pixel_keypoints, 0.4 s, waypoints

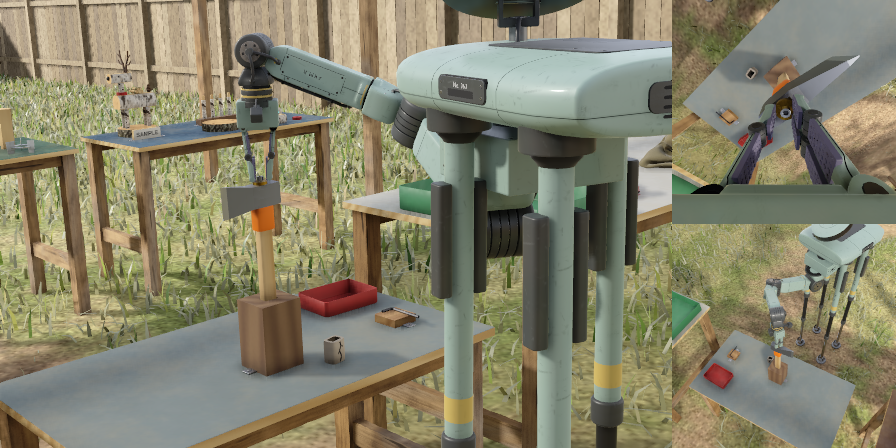R -155 -108 1983, 3 97 24, -100 4 -3, 21. Base. Camera 784, -4 -97 -24

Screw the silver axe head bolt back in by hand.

R421334501427420504422422497 B500500500
